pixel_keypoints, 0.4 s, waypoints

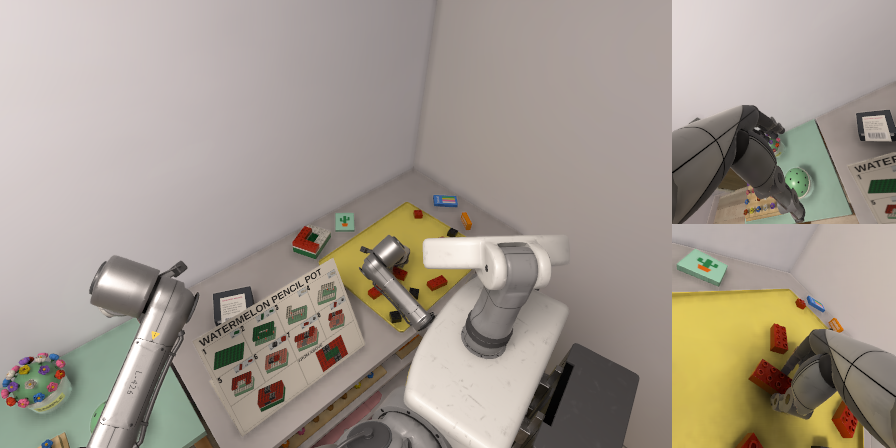R 200 159 1429, 1 73 68, 48 -60 64, 17, tips 15 28 134, 16 75 135, 6 47 80, -11 43 71. L -383 187 797, 1 73 68, 79 41 -46, 104, tips 9 10 133, 25 -112 135, 6 -113 135, -11 -113 131. Base. Camera 1913, -1 -73 -68

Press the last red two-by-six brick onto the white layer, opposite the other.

R557518486553558491555552483t501513497i502487497m500500498r500500498 L281583500 B500500500
